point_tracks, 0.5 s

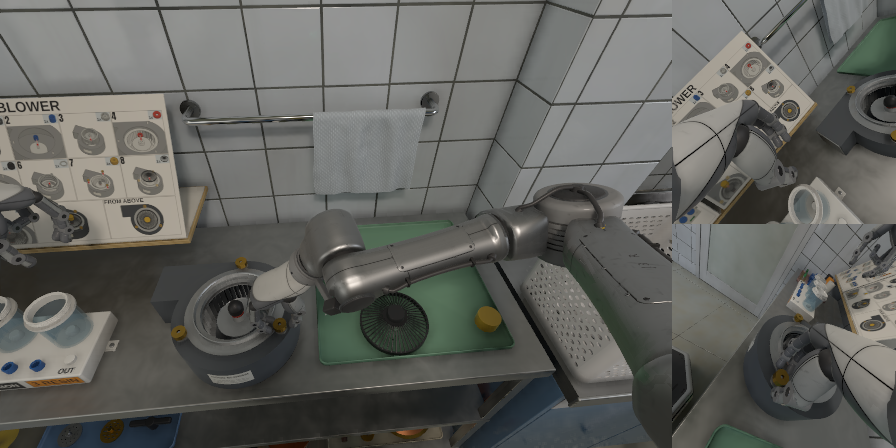R -105 187 598, 2 72 69, -100 4 -1, 28, tips 15 27 134, 26 74 136, 6 70 134, -11 45 66. L -477 37 519, 0 73 69, -25 67 -70, 40, tips 14 -22 134, 25 -79 135, 7 -79 135, -11 -43 71. Base. Camera 663, 0 -73 -69
0: (268.7, 284.8, 0.515)
1: (292.0, 321.7, 0.598)
2: (266.4, 322.8, 0.598)
3: (0.015, 0.027, 0.134)
4: (0.026, 0.074, 0.136)
5: (0.006, 0.070, 0.134)
6: (-0.011, 0.045, 0.066)
10: (-11.3, 187.0, 0.437)
11: (26.5, 259.6, 0.498)
12: (59.6, 233.2, 0.540)
13: (0.014, -0.022, 0.134)
14: (0.025, -0.079, 0.135)
15: (0.007, -0.079, 0.135)
16: (-0.011, -0.043, 0.071)
base: (0.000, 0.000, 0.000)

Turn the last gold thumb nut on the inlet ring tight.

0: (268.9, 282.1, 0.516)
1: (286.0, 310.1, 0.614)
2: (269.5, 331.4, 0.582)
3: (0.015, 0.028, 0.134)
5: (0.007, 0.075, 0.135)
6: (-0.011, 0.044, 0.071)
10: (-12.1, 187.4, 0.437)
11: (25.7, 260.0, 0.498)
12: (59.1, 233.4, 0.541)
16: (-0.011, -0.044, 0.071)
